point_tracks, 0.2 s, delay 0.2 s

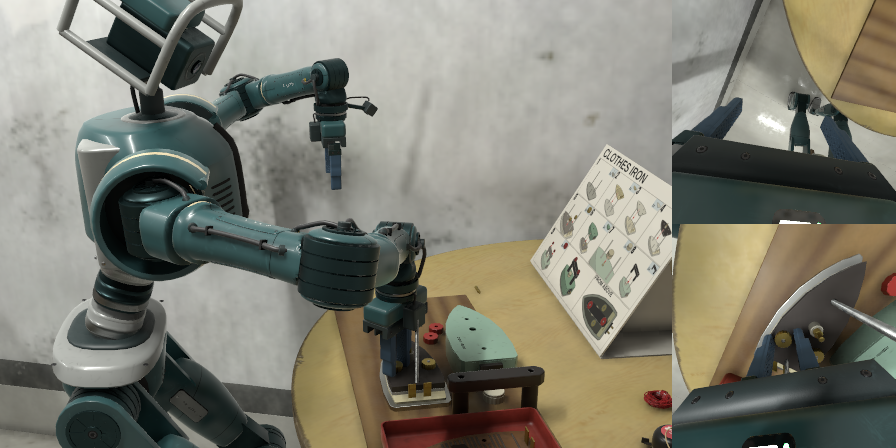R 96 222 1227, 3 94 35, 63 -29 72, 28. L -6 -102 1602, 3 94 35, 10 35 -93, 110. Base. Camera 1467, -4 -94 -35
0: (394.9, 294.2, 1.185)
1: (386.3, 368.3, 1.210)
2: (403.7, 355.7, 1.244)
10: (330.2, 117.5, 1.559)
11: (335.4, 183.3, 1.541)
12: (329.2, 165.4, 1.662)
base: (0.000, 0.000, 0.000)

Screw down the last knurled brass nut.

0: (395.0, 294.0, 1.186)
1: (395.7, 365.2, 1.218)
2: (394.6, 358.7, 1.237)
10: (330.2, 117.6, 1.560)
11: (335.4, 183.4, 1.541)
12: (329.2, 165.5, 1.662)
